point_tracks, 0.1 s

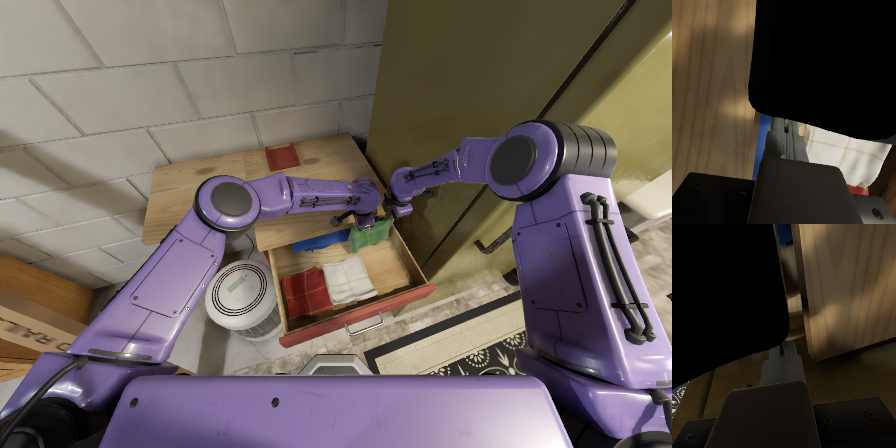R 192 -30 791, -1 39 92, -30 -88 37, 3. L 85 2 776, 7 37 93, 30 88 -37, 3. Base. Head 0 54. Camera 1533, 2 -58 -81
0: (398.7, 197.5, 0.680)
1: (390.7, 217.2, 0.787)
2: (388.2, 211.6, 0.795)
10: (361.0, 208.8, 0.664)
11: (360.8, 226.5, 0.771)
12: (358.5, 220.7, 0.780)
base: (0.000, 0.000, 0.000)
head: (-0.001, 0.949)

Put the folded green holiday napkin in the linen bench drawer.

0: (399.2, 203.6, 0.687)
1: (390.0, 219.8, 0.797)
2: (387.6, 213.6, 0.804)
10: (361.7, 214.5, 0.671)
11: (360.2, 228.3, 0.783)
12: (358.4, 223.0, 0.789)
head: (-0.001, 0.946)
